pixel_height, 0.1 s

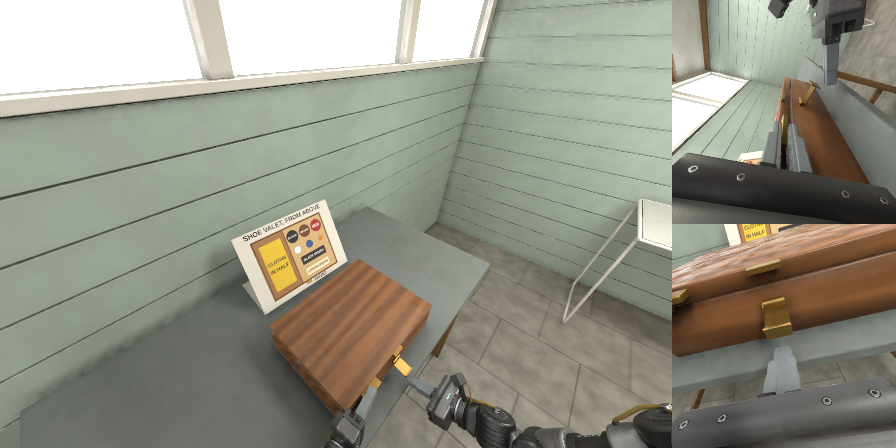R 219 785 327, -65 42 64, 70 0 71, 0. L 87 708 269, 57 0 82, 2 100 -1, 8. Base. Head 0 35. Camera 813, 0 58 82, 100 0 0

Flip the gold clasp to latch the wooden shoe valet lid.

R408377029500500500501 L370392105500500499498
